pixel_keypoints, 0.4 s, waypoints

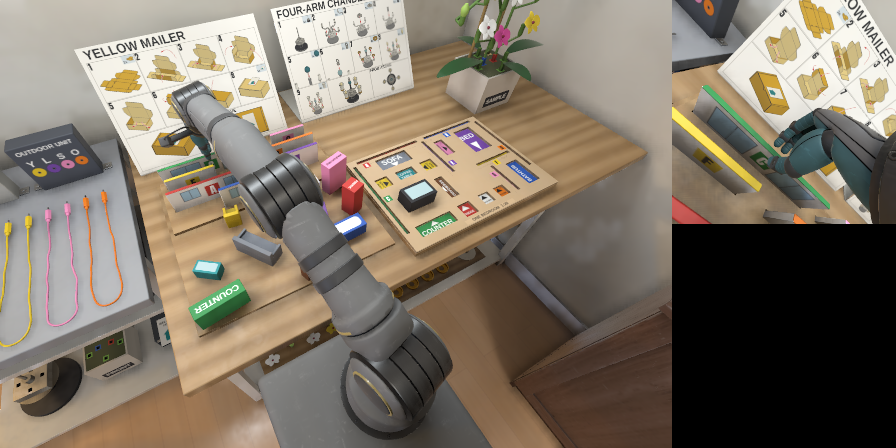R -317 -174 790, 0 60 80, -48 -70 53, 15, tips 12 26 104, 18 53 106, 3 53 105. Base. Camera 612, 0 -60 -80

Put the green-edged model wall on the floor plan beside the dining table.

R355336516373402520371396510t500505500i500491499m500491500 B500501500
